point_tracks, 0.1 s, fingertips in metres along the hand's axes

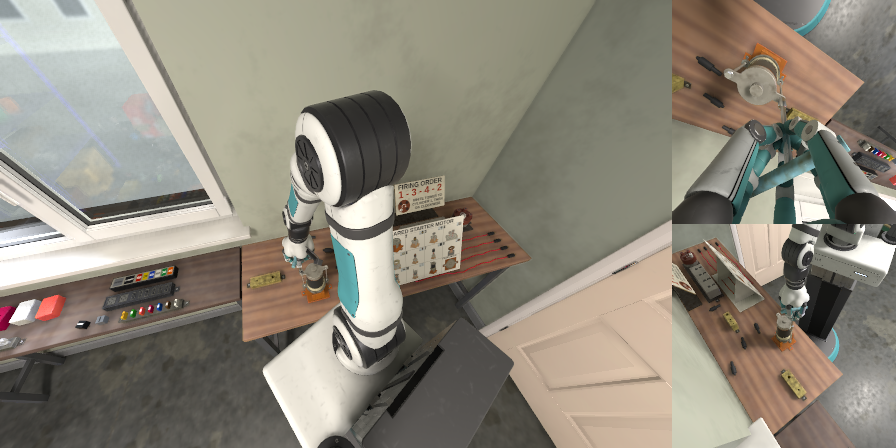R -137 130 821, -12 61 78, -98 -20 0, 1, tips 0 -9 146, 12 -4 148, 6 8 147, -2 6 148, -6 -1 148. Base. Camera 1008, 0 -64 -76
0: (297.3, 240.5, 0.727)
1: (300.4, 259.0, 0.821)
2: (294.7, 257.9, 0.821)
3 thumb: (0.000, -0.009, 0.146)
4 index: (0.012, -0.004, 0.148)
5 middle: (0.006, 0.008, 0.147)
6 ring: (-0.002, 0.006, 0.148)
7 little: (-0.006, -0.001, 0.148)
base: (0.000, 0.000, 0.000)

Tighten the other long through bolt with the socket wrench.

0: (296.7, 241.7, 0.723)
1: (303.1, 261.5, 0.815)
2: (292.2, 255.3, 0.825)
3 thumb: (0.005, 0.014, 0.130)
4 index: (-0.014, 0.004, 0.130)
5 middle: (-0.017, -0.018, 0.119)
6 ring: (0.015, -0.021, 0.122)
7 little: (0.024, 0.008, 0.124)
